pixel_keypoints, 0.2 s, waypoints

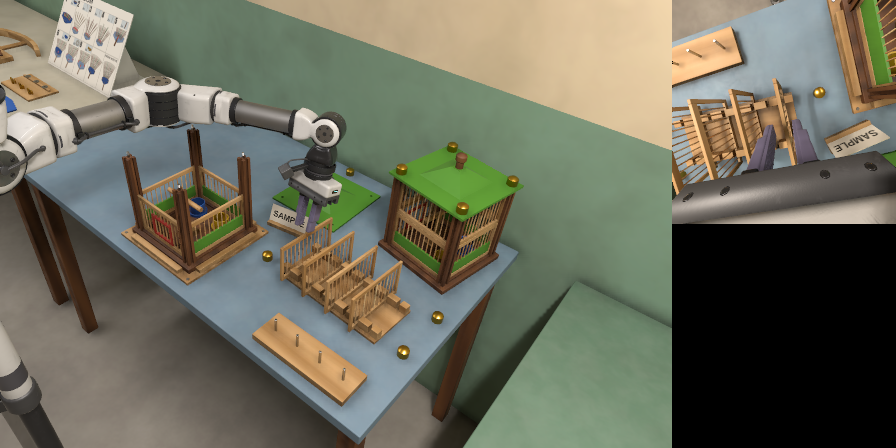R -69 -2 1193, -24 86 45, -74 -46 50, 24. Base. Camera 889, 7 -78 -63

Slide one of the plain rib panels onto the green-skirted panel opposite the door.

R480433508476512508462498508
